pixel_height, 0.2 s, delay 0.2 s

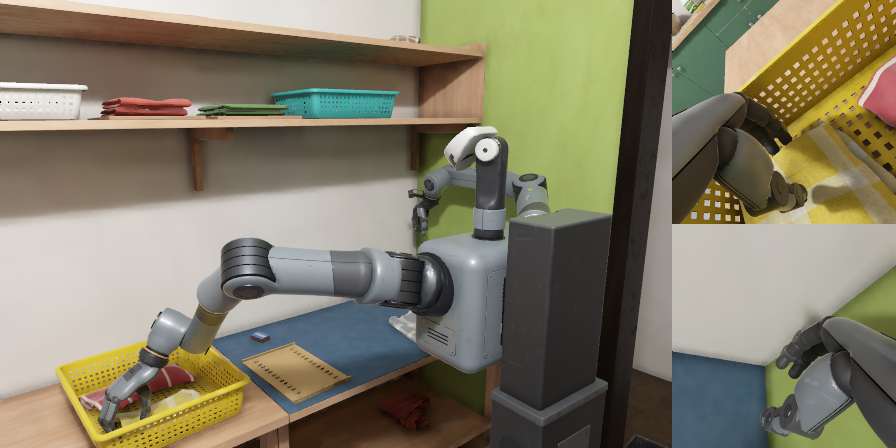R 311 388 1759, 0 100 0, -14 0 99, 45, tips 17 16 124, 26 78 124, 6 78 125, -15 78 121. L -463 627 944, 1 100 -1, 76 0 65, 45, tips 17 -16 124, 26 -77 124, 6 -77 125, -15 -77 121. Base. Camera 663, 0 20 98, 100 2 0

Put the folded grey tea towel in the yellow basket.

R420229275t500500500i501501500m500500500r500500500 L128415049500500500501t500501500i500500500m500499500r500499500 B500500500
